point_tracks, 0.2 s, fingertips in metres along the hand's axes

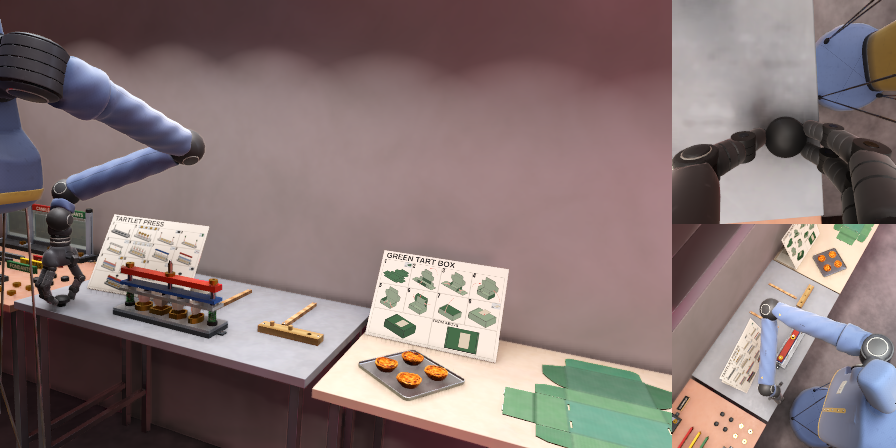R -924 243 1641, -7 98 17, -53 11 -84, 42, tips 0 -32 176, 15 32 178, -15 32 178. Base. Camera 1419, 7 -98 -17
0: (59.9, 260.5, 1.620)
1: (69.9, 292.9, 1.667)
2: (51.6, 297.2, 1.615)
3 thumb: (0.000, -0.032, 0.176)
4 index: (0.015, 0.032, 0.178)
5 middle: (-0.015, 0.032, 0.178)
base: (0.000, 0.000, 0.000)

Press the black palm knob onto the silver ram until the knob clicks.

0: (59.9, 260.5, 1.620)
1: (67.8, 293.4, 1.660)
2: (53.9, 296.6, 1.621)
3 thumb: (0.000, 0.003, 0.161)
4 index: (0.015, 0.003, 0.168)
5 middle: (-0.015, 0.004, 0.168)
